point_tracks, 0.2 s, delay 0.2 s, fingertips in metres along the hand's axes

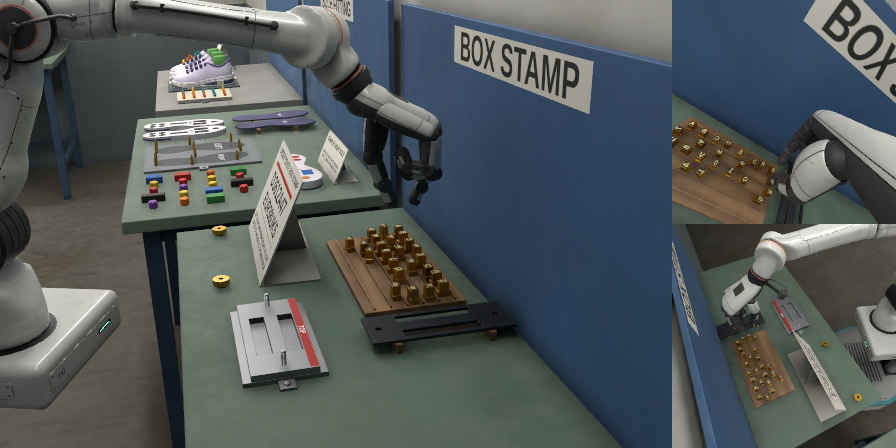R 108 -47 1201, 4 94 35, 99 -9 12, 6, tips 21 47 176, 22 85 178, 9 62 106, -14 57 94, -30 56 85. Base. Camera 563, -4 -94 -35
0: (401.4, 120.2, 1.159)
1: (394.6, 194.6, 1.200)
2: (410.2, 193.2, 1.203)
3 thumb: (0.021, 0.047, 0.176)
4 index: (0.022, 0.085, 0.178)
5 middle: (0.009, 0.062, 0.106)
6 ring: (-0.014, 0.057, 0.094)
7 little: (-0.030, 0.056, 0.085)
base: (0.000, 0.000, 0.000)

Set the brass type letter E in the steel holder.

0: (408.2, 153.8, 1.221)
1: (404.0, 223.2, 1.263)
2: (418.7, 221.2, 1.266)
3 thumb: (0.021, 0.046, 0.176)
4 index: (0.022, 0.086, 0.178)
7 little: (-0.030, 0.055, 0.085)
